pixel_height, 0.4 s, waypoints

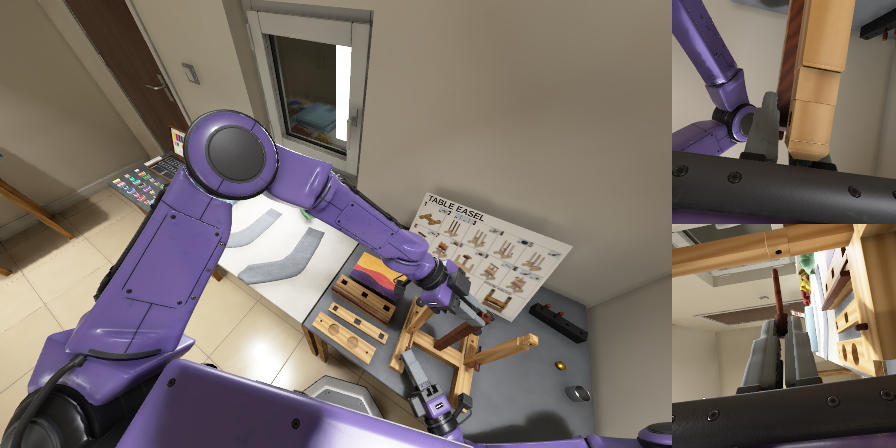R 190 678 113, -36 -2 93, 1 100 2, 10. L 289 476 154, 75 51 -43, 50 -1 86, 15. Base. Camera 788, 0 76 64, 100 0 0

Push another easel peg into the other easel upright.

R407353107498502501490 L473318303500501503485 B500500500
